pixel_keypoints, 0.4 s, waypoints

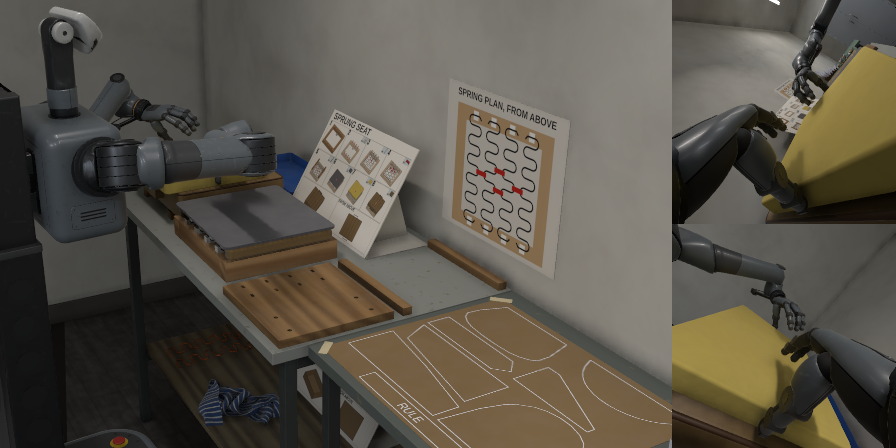R -340 -163 2610, -19 68 71, -36 -72 59, 96, tips 16 -13 121, 28 100 125, 6 100 125, -13 40 66. L -453 -253 2798, 68 71 16, -57 37 73, 96, tips 14 13 121, 28 -100 125, 6 -100 125, -17 -100 121. Base. Camera 960, 1 -93 -38

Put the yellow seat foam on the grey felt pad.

R381356495383426496371385494t502523505i500500500m500500500r500500500 L321326486343384484359359487t510479505i500500501m500500500r500500500 B500500500
